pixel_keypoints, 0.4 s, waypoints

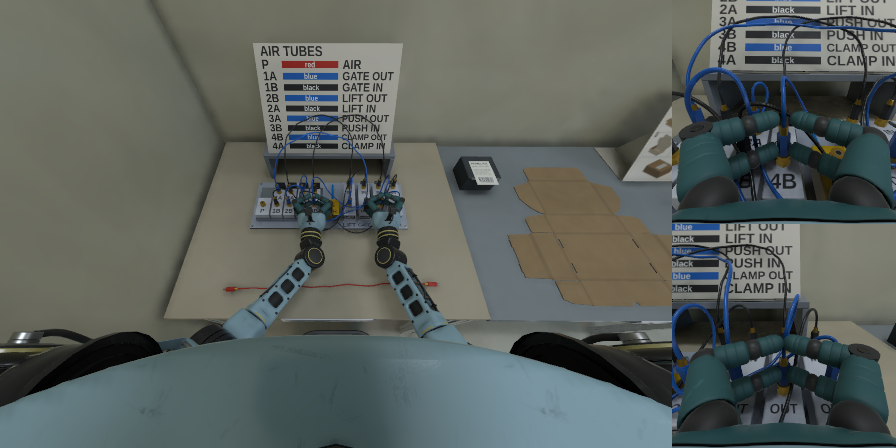R 150 -96 729, 0 -87 50, 100 0 0, 0, tips 19 -8 109, 19 7 109, -19 10 109, -19 -10 109. L -73 -93 737, 0 -87 50, 100 0 0, 9, tips 19 13 109, 19 -12 108, -19 -13 109, -19 13 109. Base. Head 0 60. Camera 681, 0 -50 -87

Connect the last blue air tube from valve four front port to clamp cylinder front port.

R549503507540454505549454505t500496500i500505500m500501500r500500499 L475504503483456503471456503t500505500i500493500m500492501r500505500 B500500500 E499500
